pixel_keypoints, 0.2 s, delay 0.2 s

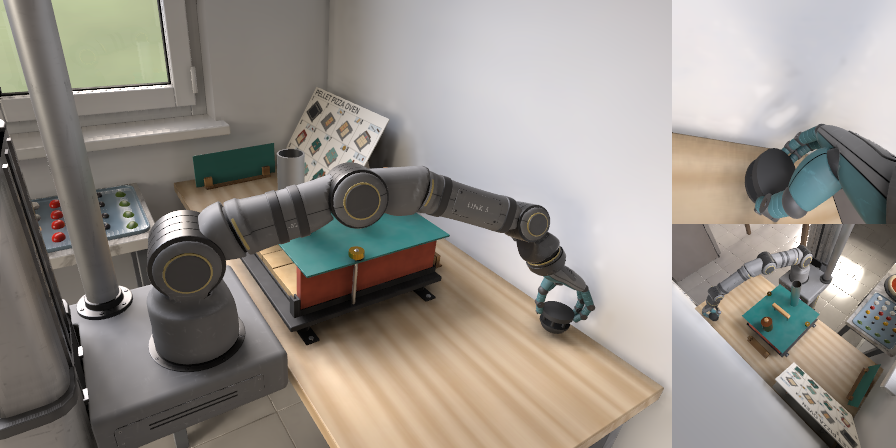R 424 166 876, -4 88 48, 98 12 -14, 51, tips 13 8 105, 17 72 105, 3 71 105. Base. Camera 601, 4 -88 -48

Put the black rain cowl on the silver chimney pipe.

R706486472674568473706574475t501524497i500485498m500491498 B500500500
